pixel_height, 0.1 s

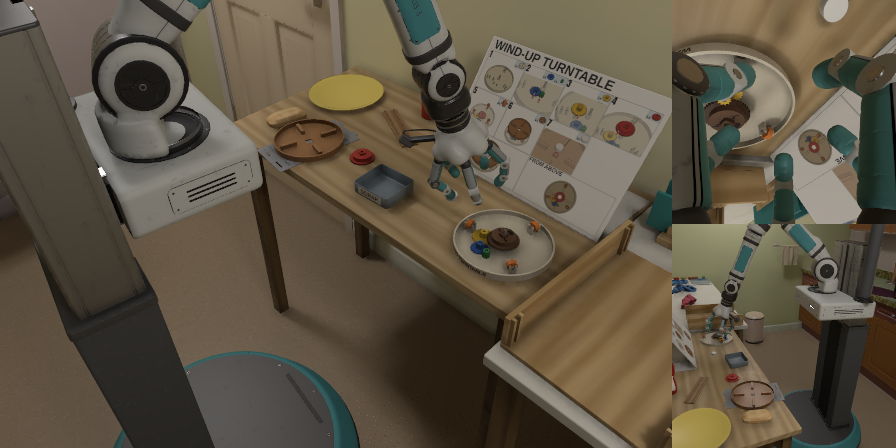R 216 672 891, 32 94 11, 90 -33 27, 77, tips 0 -46 147, 44 -15 146, 27 37 146, -28 38 147, -45 -14 146. Camera 773, -4 65 76, 100 7 0

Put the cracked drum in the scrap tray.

R488196091492502523500t500500500i500500500m500500500r500500500l500499500
